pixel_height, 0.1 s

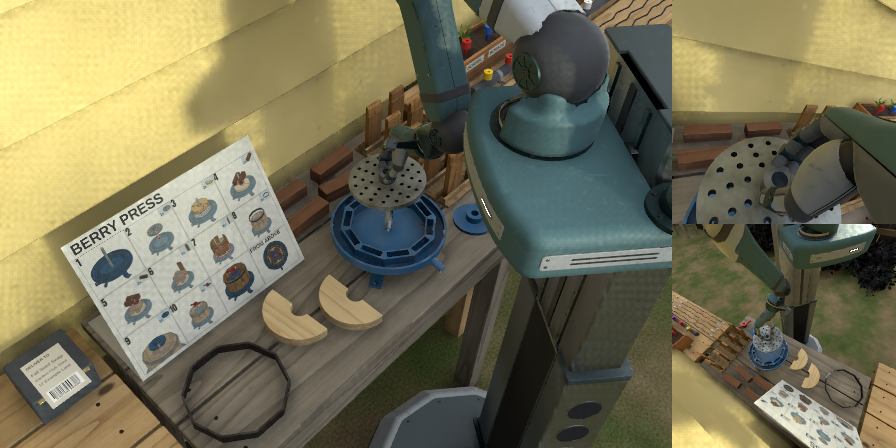R 92 918 1002, -35 94 -2, -8 -1 100, 23, tips 16 27 124, 21 65 125, 4 66 126. Base. Camera 1153, 0 73 68, 100 1 0

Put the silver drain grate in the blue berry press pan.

R393164232499508499485t502530488i499481493m501488496 B500500500
